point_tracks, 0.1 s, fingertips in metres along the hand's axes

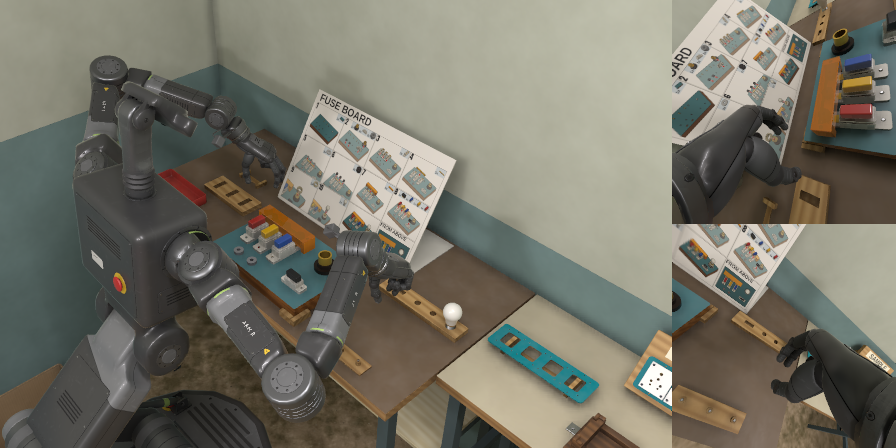R 109 151 1591, -1 79 62, 74 -41 54, 28, tips 15 25 125, 24 68 125, 7 68 125, -10 41 66, -21 39 59. L -203 -119 2003, -1 79 61, -99 -10 11, 63, tips 15 -7 124, 24 -86 125, 7 -86 125, -10 -40 66, -21 -39 60. Base. Camera 1272, 1 -79 -62
0: (387.9, 250.1, 1.517)
1: (376.9, 296.9, 1.579)
2: (392.2, 287.0, 1.604)
3 thumb: (0.015, 0.025, 0.125)
4 index: (0.024, 0.068, 0.125)
5 middle: (0.007, 0.068, 0.125)
6 ring: (-0.010, 0.041, 0.066)
7 little: (-0.021, 0.039, 0.059)
10: (259.1, 142.4, 1.930)
11: (246.9, 178.5, 2.008)
12: (276.4, 181.1, 1.998)
13 thumb: (0.015, -0.007, 0.124)
14 index: (0.024, -0.086, 0.125)
15 middle: (0.007, -0.086, 0.125)
16 ring: (-0.010, -0.040, 0.066)
17 little: (-0.021, -0.039, 0.060)
base: (0.000, 0.000, 0.000)

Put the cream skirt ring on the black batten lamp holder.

0: (387.7, 250.2, 1.518)
1: (376.7, 297.1, 1.579)
2: (392.2, 287.1, 1.604)
4 index: (0.024, 0.068, 0.126)
10: (256.9, 133.2, 1.976)
11: (244.7, 170.5, 2.047)
12: (274.3, 169.2, 2.053)
